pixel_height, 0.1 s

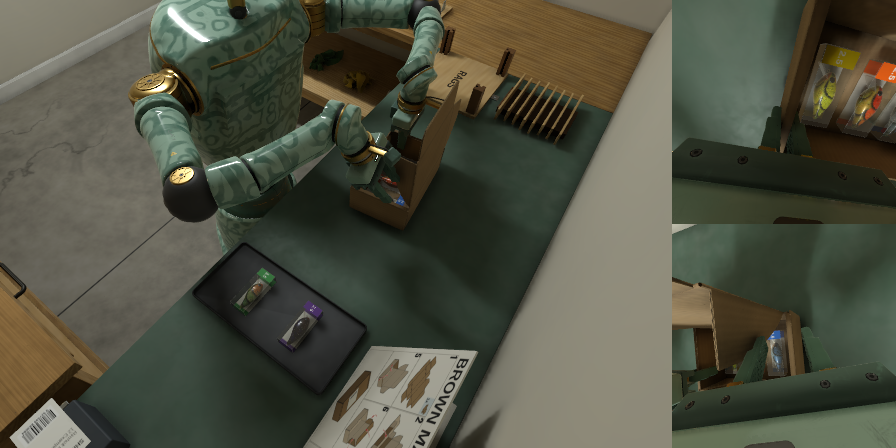R 120 673 559, 53 85 -2, -38 22 -90, 45. L 185 765 796, -1 100 0, -50 -1 -87, 9. Base. Camera 817, 0 82 57, 100 0 0

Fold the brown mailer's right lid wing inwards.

R406181148492504503501 L402142049500500500491 B500500500
